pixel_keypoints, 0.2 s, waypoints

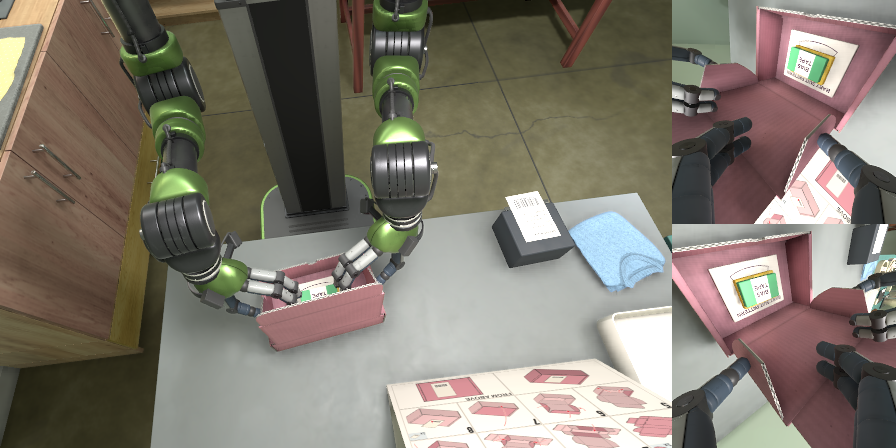R -103 141 647, 67 49 55, 74 -41 -54, 71, tips 0 -45 145, 12 43 146, -12 43 147. L 45 103 657, -43 77 47, 76 2 65, 71, tips 0 45 146, 12 -43 147, -12 -43 147. Base. Camera 819, -5 -46 -89

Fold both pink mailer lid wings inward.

R374577478412638479448611501t500504501i500500500 L562505484550582486510585506t500496500i500500500m500500500 B500500500
